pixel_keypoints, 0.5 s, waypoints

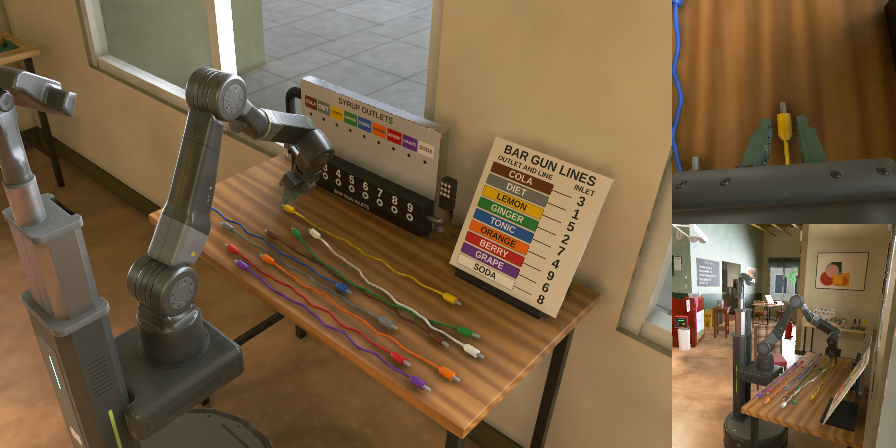R -130 -75 1926, -36 52 78, 70 -40 59, 27. Base. Camera 1061, 0 -83 -56

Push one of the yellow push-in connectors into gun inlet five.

R467437509448477509460467508 B500500500
